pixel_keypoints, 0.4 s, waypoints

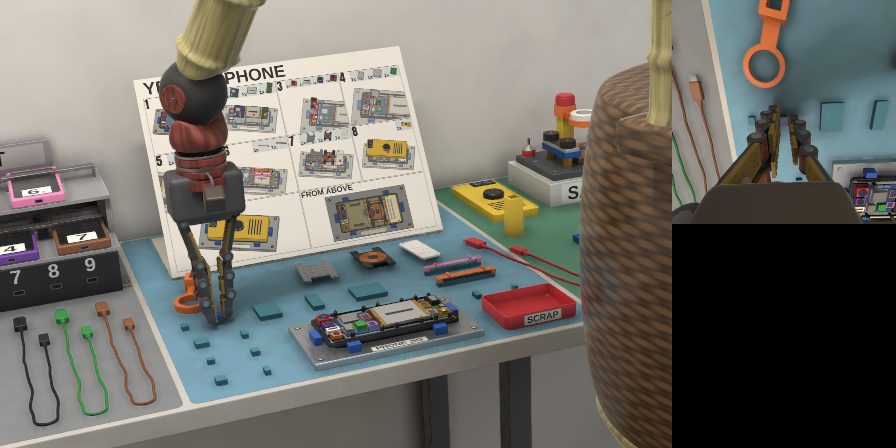R -154 101 1432, 7 94 34, 95 -16 28, 10. Base. Camera 1386, -7 -94 -33

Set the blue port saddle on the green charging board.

R372445492372581492391575491 B501499500
